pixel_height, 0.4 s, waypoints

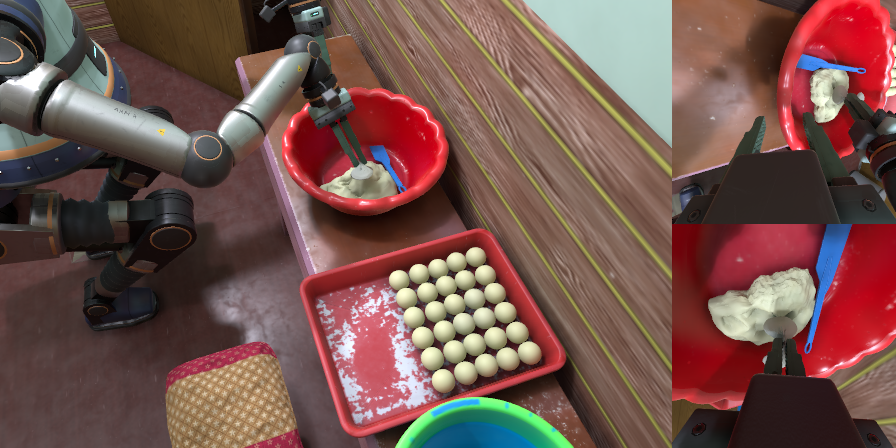R 36 739 690, 45 81 -39, 88 -34 32, 4. L -34 691 888, 24 85 -46, 39 -52 -76, 46. Camera 838, -1 81 59, 100 1 0

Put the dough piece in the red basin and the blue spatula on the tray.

R357170067501500500503 L323076147
